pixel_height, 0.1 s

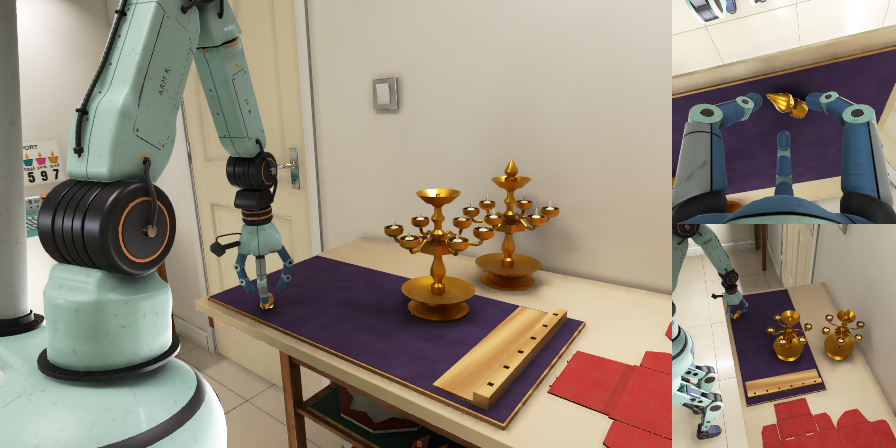R -168 359 883, -1 100 9, -11 -9 99, 57, tips 0 -37 147, 31 18 147, -32 18 147. Base. Camera 418, -1 25 97, 100 6 0

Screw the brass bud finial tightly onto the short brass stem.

R265296040499502499500t500500500i500500500m500500500 B500500500
